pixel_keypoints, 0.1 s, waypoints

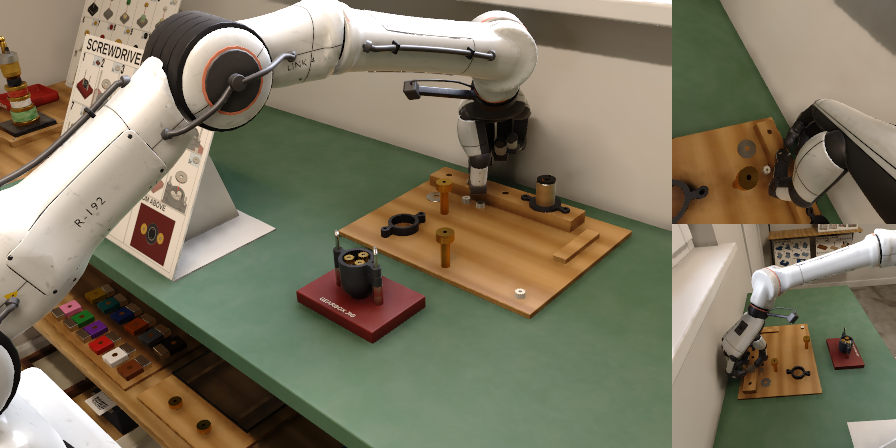R 226 -65 1190, 8 87 49, 15 -50 85, 16, tips 24 41 155, 25 93 157, 9 62 105, -14 57 93, -30 56 84. Base. Camera 566, -8 -87 -49

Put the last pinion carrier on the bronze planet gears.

R640335500639445503638433497t500505500i500495500m500500500r500500500l500500500 B500500500
